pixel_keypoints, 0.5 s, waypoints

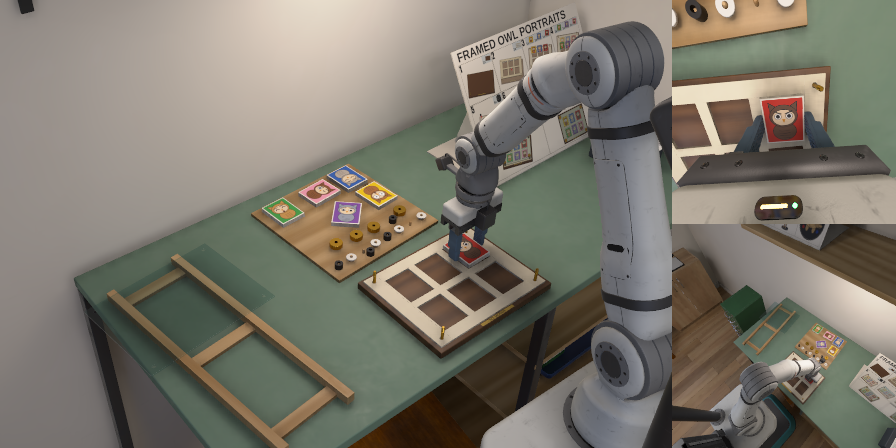R 247 42 1540, 0 74 67, 78 -42 46, 55. Base. Camera 1032, 0 -78 -63

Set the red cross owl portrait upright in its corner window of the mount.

R636461501617546501640525498 B500500500
